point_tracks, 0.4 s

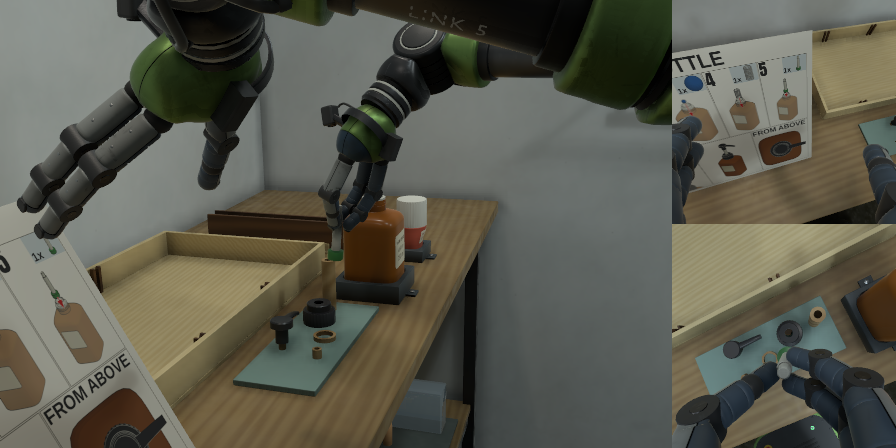R 7 -9 969, -29 88 38, 63 -12 77, 2, tips 0 -11 145, 12 11 148, -12 5 145. L -146 -26 539, -52 63 57, 60 -20 77, 126, tips 0 75 145, 12 -74 147, -12 -74 147. Base. Camera 1188, -3 -97 -26
0: (368.5, 131.8, 0.924)
1: (335.1, 217.1, 0.961)
2: (345.5, 215.2, 0.978)
3: (0.000, -0.011, 0.145)
4: (0.012, 0.011, 0.148)
5: (-0.012, 0.005, 0.145)
10: (204.9, 63.8, 0.471)
11: (208.9, 173.6, 0.596)
12: (45.1, 205.8, 0.483)
13: (0.000, 0.075, 0.145)
14: (0.012, -0.074, 0.147)
15: (-0.012, -0.074, 0.147)
base: (0.000, 0.000, 0.000)

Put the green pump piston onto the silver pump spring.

0: (389.6, 74.7, 0.977)
1: (360.1, 156.4, 1.024)
2: (371.5, 156.4, 1.035)
3: (0.000, -0.007, 0.144)
4: (0.012, 0.005, 0.145)
10: (203.9, 64.2, 0.471)
11: (208.2, 173.8, 0.596)
12: (44.4, 206.2, 0.483)
